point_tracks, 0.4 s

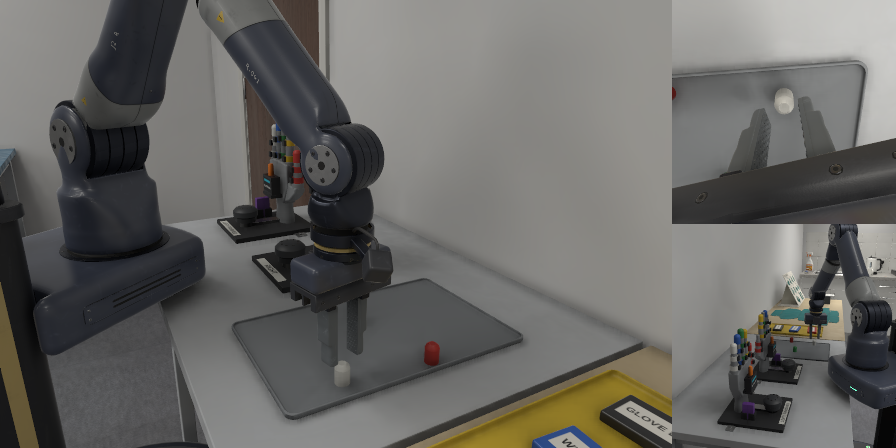R 7 146 566, 0 95 30, -77 20 -61, 29. Base. Camera 362, 0 -95 -30
0: (341.3, 251.8, 0.530)
1: (356.7, 339.8, 0.581)
2: (325.2, 354.4, 0.552)
base: (0.000, 0.000, 0.000)

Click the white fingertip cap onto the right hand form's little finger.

0: (341.0, 277.9, 0.540)
1: (356.0, 362.2, 0.591)
2: (325.1, 377.7, 0.561)
